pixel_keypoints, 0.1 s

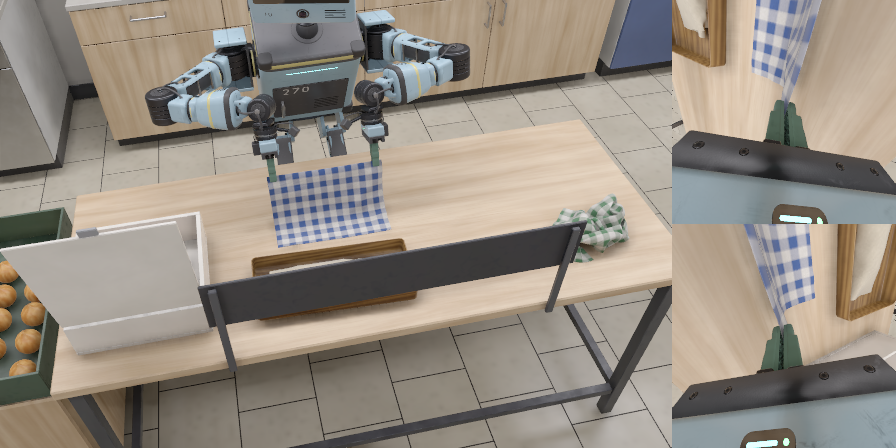R -187 -138 1876, 12 91 39, 16 37 -91, 2. L 119 -188 1912, 11 91 39, -16 -38 91, 3. Base. Camera 1386, -3 -70 -71

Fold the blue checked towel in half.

R430374515436429513437432518 L533351515535405517538410513 B500500500
